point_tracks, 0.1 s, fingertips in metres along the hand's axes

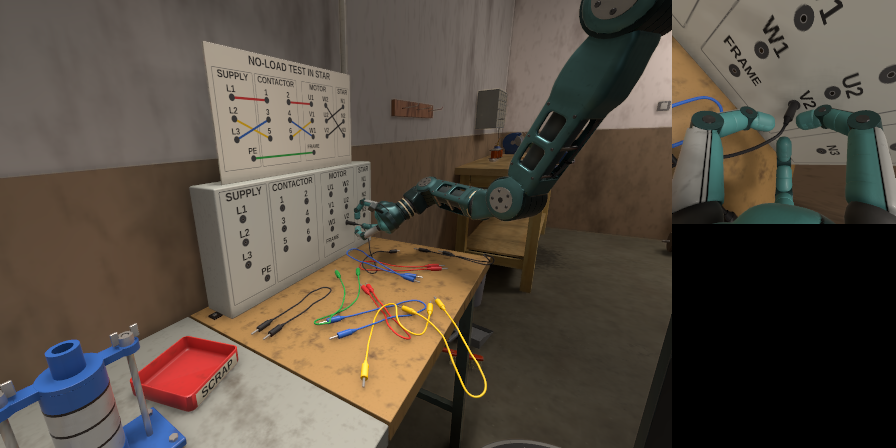R 69 3 994, -75 21 63, 35 -68 64, 27, tips 0 -20 137, 21 12 137, -18 10 137. Base. Camera 381, -4 -96 -27
0: (389.4, 215.3, 0.919)
1: (354.6, 229.0, 0.979)
2: (359.0, 218.9, 1.009)
3 thumb: (0.000, -0.020, 0.137)
4 index: (0.021, 0.012, 0.137)
5 middle: (-0.018, 0.010, 0.137)
base: (0.000, 0.000, 0.000)

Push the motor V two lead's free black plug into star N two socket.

0: (393.9, 206.2, 0.903)
1: (360.0, 224.0, 0.963)
2: (363.6, 214.5, 0.994)
4 index: (0.018, 0.011, 0.136)
5 middle: (-0.018, 0.010, 0.136)
